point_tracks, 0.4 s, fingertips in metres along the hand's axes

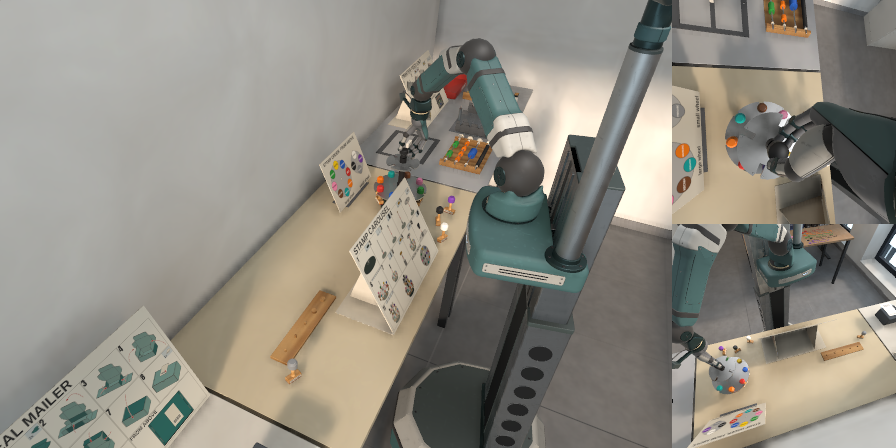R 252 -269 1815, -58 74 34, 76 34 56, 24, tips 15 27 124, 24 65 126, 6 67 125. Base. Camera 1139, 1 -79 -61
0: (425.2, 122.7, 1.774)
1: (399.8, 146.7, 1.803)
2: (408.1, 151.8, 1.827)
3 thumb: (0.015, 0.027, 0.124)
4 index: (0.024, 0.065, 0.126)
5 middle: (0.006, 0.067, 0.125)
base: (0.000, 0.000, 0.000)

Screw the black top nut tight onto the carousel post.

0: (426.6, 129.7, 1.733)
1: (401.4, 147.1, 1.812)
2: (406.8, 152.4, 1.816)
3 thumb: (0.018, 0.055, 0.114)
4 index: (0.022, 0.052, 0.121)
5 middle: (0.006, 0.054, 0.120)
